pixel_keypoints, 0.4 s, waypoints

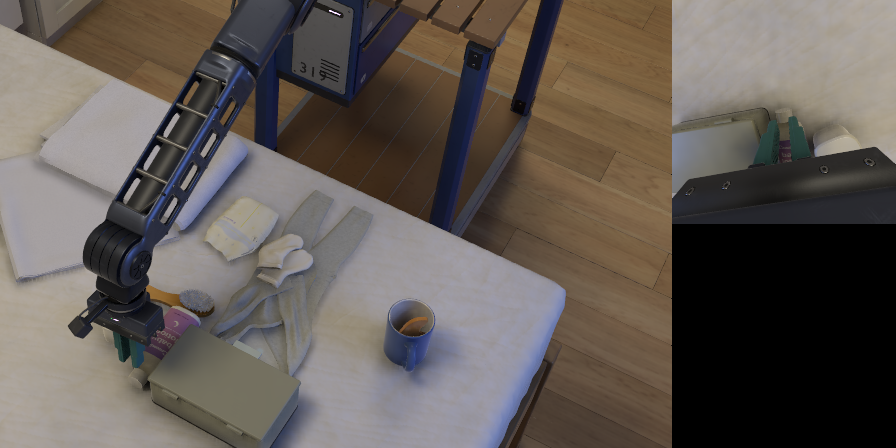R -328 211 1697, -4 75 66, -88 -33 32, 15. Camera 1548, 7 -63 -77

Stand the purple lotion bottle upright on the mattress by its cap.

R295653528316737525287717529
